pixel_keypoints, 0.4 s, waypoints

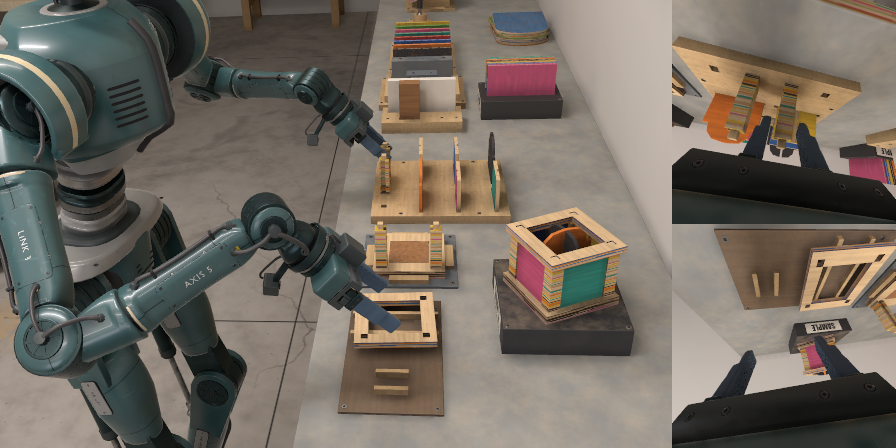R 65 108 1040, 72 54 43, -13 -50 85, 82. L 104 -153 1596, 73 62 29, 10 -52 85, 36. Base. Camera 758, -6 -86 -51

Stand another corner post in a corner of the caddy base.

R483548500 L508338501549385501548402501
